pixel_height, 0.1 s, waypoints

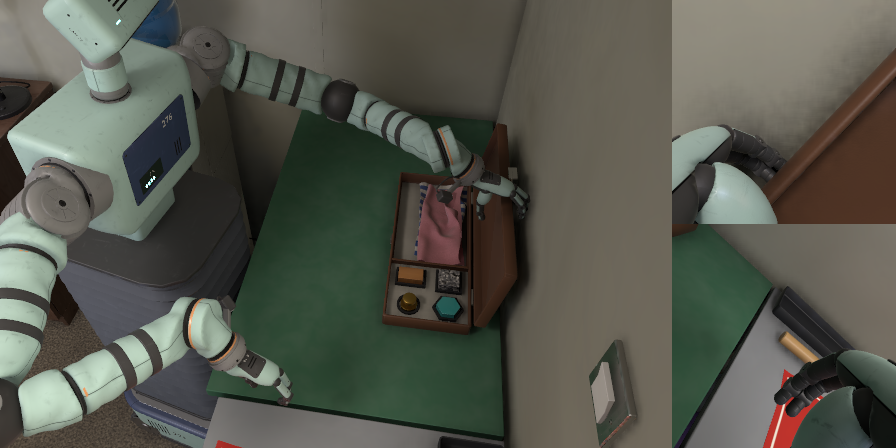R -133 903 423, 0 100 0, 92 0 -39, 44, tips 13 11 104, 18 68 105, 3 68 105. L 323 823 757, 26 97 -5, -95 26 15, 63, tips 13 -1 105, 18 -78 105, 3 -76 105. Base. Camera 1025, -1 75 67, 100 2 0

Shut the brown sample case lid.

R267388122500500500501t500499500i501500500 L500214201500500500499t500500500i500502500m501499500 B500500500
